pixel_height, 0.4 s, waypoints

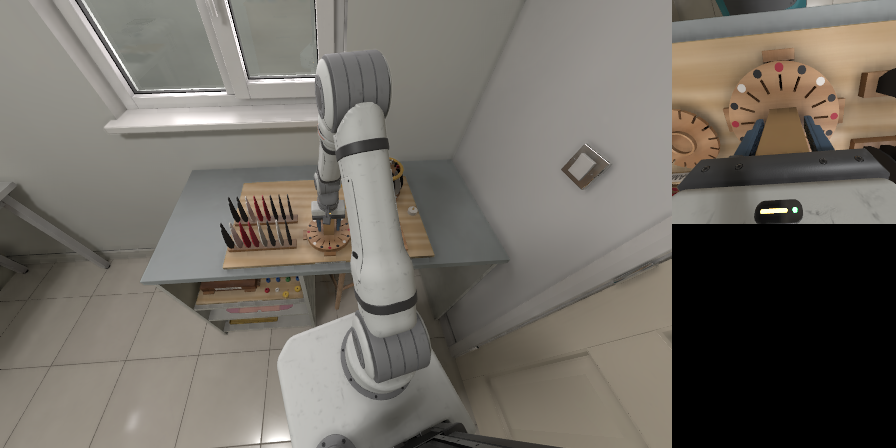R -26 702 540, -1 100 0, -100 -1 -7, 56. Base. Head -20 52. Camera 760, 0 78 62, 100 0 0

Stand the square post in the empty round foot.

R328220094500500500500
